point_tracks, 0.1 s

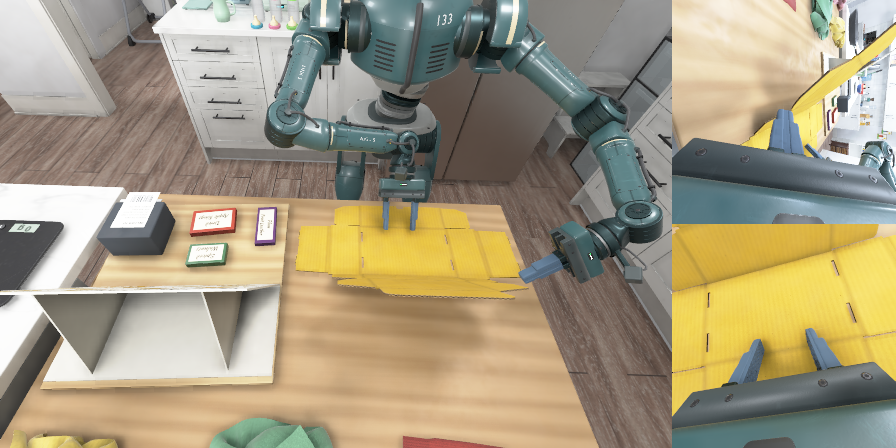R 166 4 833, -3 99 14, -100 -3 0, 59. L 383 103 635, -82 51 27, -58 -73 -36, 0. Base. Camera 660, 2 -64 -77
0: (400.8, 178.2, 0.816)
1: (413.3, 224.8, 0.833)
2: (383.2, 224.0, 0.833)
10: (588.0, 245.1, 0.603)
11: (524.6, 271.3, 0.632)
12: (528.2, 278.0, 0.639)
base: (0.000, 0.000, 0.000)

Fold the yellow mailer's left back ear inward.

0: (400.3, 181.3, 0.822)
1: (412.1, 227.3, 0.842)
2: (382.2, 226.3, 0.842)
10: (582.0, 247.3, 0.601)
11: (521.3, 279.1, 0.640)
12: (525.4, 283.5, 0.649)
